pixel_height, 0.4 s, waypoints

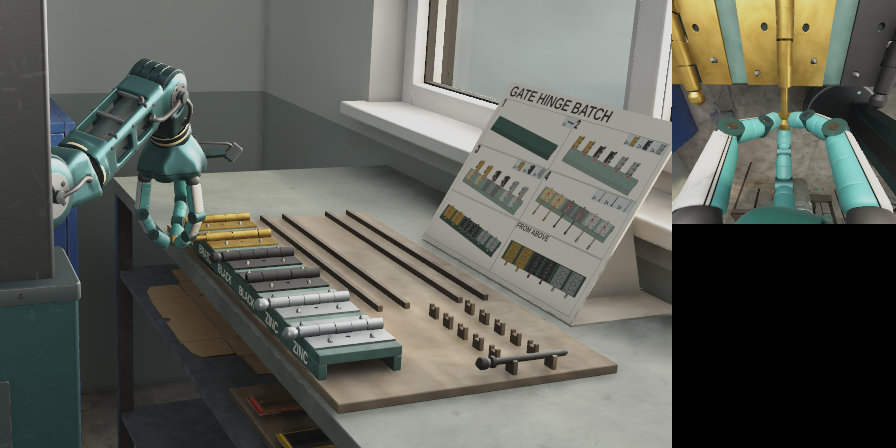R -216 422 1437, 1 100 6, -12 6 -99, 9, tips 0 -12 151, 11 6 151, -11 7 152. Base. Camera 476, 1 26 96, 100 -5 0

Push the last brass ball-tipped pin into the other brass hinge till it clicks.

R197233055496500497521t500528480i466479467m534480472 B500500500
